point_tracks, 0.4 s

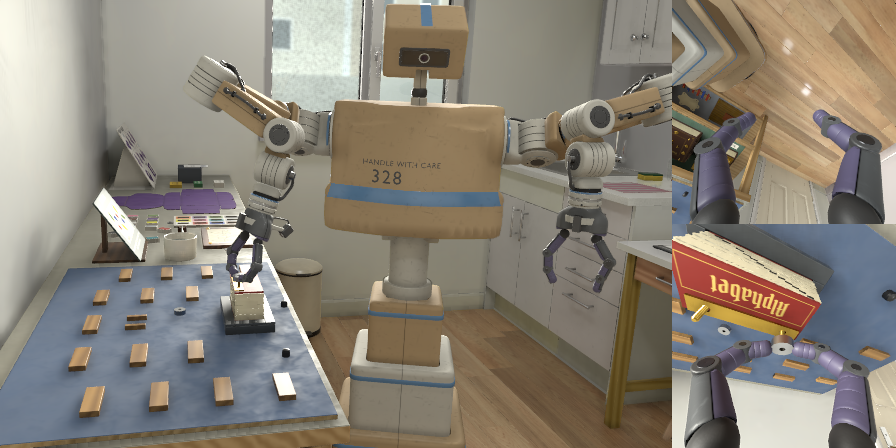R -199 114 1291, -32 95 3, 55 21 -80, 19, tips 0 -20 130, 0 16 131. L 462 109 1237, -3 97 22, 80 16 -58, 68, tips 0 43 146, 0 -42 147. Base. Camera 518, 3 -97 -22
0: (255.2, 223.2, 1.288)
1: (232.3, 276.6, 1.307)
2: (240.7, 282.2, 1.276)
3: (0.000, -0.020, 0.130)
4: (0.000, 0.016, 0.131)
10: (581.2, 219.0, 1.211)
11: (597.4, 284.4, 1.212)
12: (551.2, 274.8, 1.263)
13: (0.000, 0.043, 0.146)
14: (0.000, -0.042, 0.147)
base: (0.000, 0.000, 0.000)

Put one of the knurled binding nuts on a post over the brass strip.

0: (255.0, 224.5, 1.289)
1: (233.8, 279.0, 1.302)
2: (238.8, 282.4, 1.283)
3: (0.000, -0.017, 0.129)
4: (0.000, 0.012, 0.129)
10: (581.1, 219.0, 1.211)
11: (597.3, 284.4, 1.212)
12: (551.1, 274.8, 1.263)
13: (0.000, 0.042, 0.146)
14: (0.000, -0.043, 0.147)
